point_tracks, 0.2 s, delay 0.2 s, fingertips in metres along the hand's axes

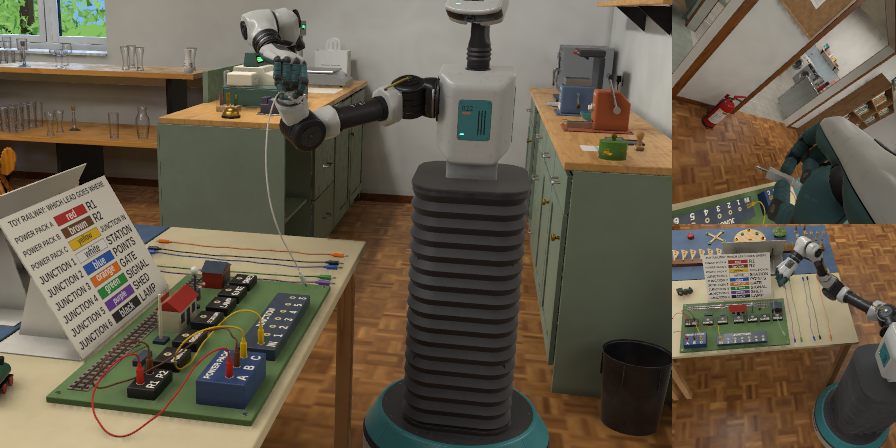R -95 -268 1740, 4 99 -10, 62 -10 -78, 0, tips 18 35 106, 19 56 108, 7 45 63, -10 43 56, -22 42 51. Base. Camera 1416, 2 -96 -26
0: (289.6, 46.6, 1.751)
1: (288.8, 101.1, 1.747)
2: (294.1, 99.0, 1.732)
3 thumb: (0.018, 0.035, 0.106)
4 index: (0.019, 0.056, 0.108)
5 middle: (0.007, 0.045, 0.063)
6 ring: (-0.010, 0.043, 0.056)
7 little: (-0.022, 0.042, 0.051)
base: (0.000, 0.000, 0.000)

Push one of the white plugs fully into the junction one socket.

0: (291.7, 82.6, 1.752)
1: (274.7, 133.9, 1.740)
2: (279.6, 133.3, 1.724)
3 thumb: (0.018, 0.041, 0.103)
4 index: (0.020, 0.049, 0.103)
5 middle: (0.007, 0.046, 0.062)
6 ring: (-0.011, 0.044, 0.055)
7 little: (-0.021, 0.042, 0.052)
